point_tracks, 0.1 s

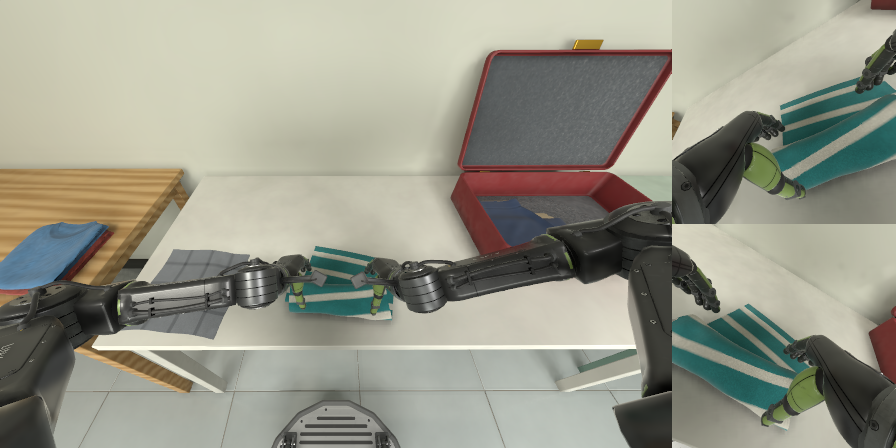R 90 165 606, -20 69 70, 1 -71 70, 96, tips 15 -9 124, 21 102 125, 4 102 125, -13 103 122, -27 99 105. L -81 158 616, 20 67 71, -1 73 -68, 89, tips 15 5 124, 21 -99 125, 4 -98 126, -12 -99 122, -28 -99 105. Base. Head 0 46. Camera 625, 0 -69 -72
0: (387.4, 260.7, 0.522)
1: (373.0, 310.1, 0.565)
2: (368.5, 268.7, 0.647)
3: (0.015, -0.009, 0.124)
4: (0.021, 0.102, 0.125)
5: (0.004, 0.102, 0.125)
6: (-0.013, 0.103, 0.122)
7: (-0.027, 0.099, 0.105)
10: (287.8, 257.8, 0.530)
11: (301.4, 304.4, 0.578)
12: (305.5, 266.1, 0.653)
13: (0.015, 0.005, 0.124)
14: (0.021, -0.099, 0.125)
15: (0.004, -0.098, 0.126)
16: (-0.012, -0.099, 0.122)
17: (-0.028, -0.099, 0.105)
base: (0.000, 0.000, 0.000)
head: (0.001, 0.801)

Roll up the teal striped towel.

0: (387.2, 262.2, 0.524)
1: (372.8, 310.9, 0.568)
2: (368.3, 269.4, 0.649)
3: (0.015, -0.011, 0.123)
4: (0.021, 0.104, 0.124)
5: (0.004, 0.104, 0.125)
6: (-0.013, 0.106, 0.122)
7: (-0.028, 0.103, 0.103)
10: (287.9, 259.9, 0.531)
11: (301.4, 306.9, 0.579)
12: (305.7, 266.1, 0.656)
13: (0.015, 0.009, 0.124)
14: (0.021, -0.102, 0.125)
15: (0.004, -0.102, 0.126)
16: (-0.012, -0.103, 0.121)
17: (-0.028, -0.102, 0.104)
head: (0.001, 0.799)
